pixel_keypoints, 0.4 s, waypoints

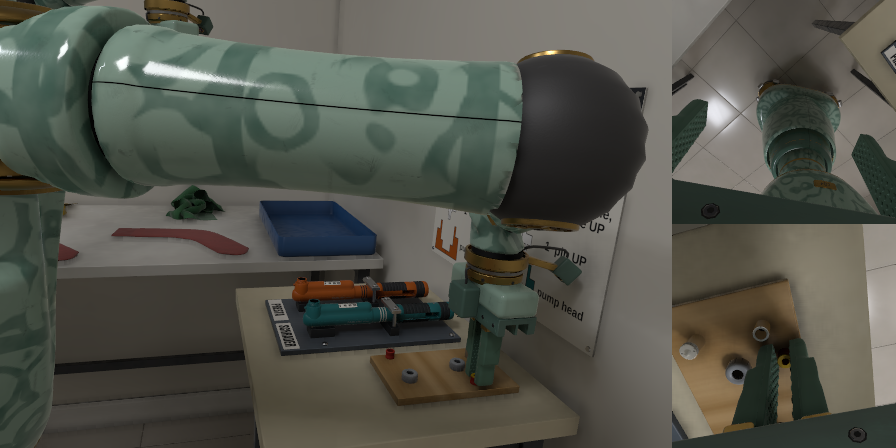R 174 177 594, -6 97 24, 25 25 -93, 11. L -279 -207 820, -6 97 24, 75 20 -63, 110. Base. Camera 330, 6 -97 -24

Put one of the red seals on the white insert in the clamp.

R556469629546592613550601633 L332201500 B500500500
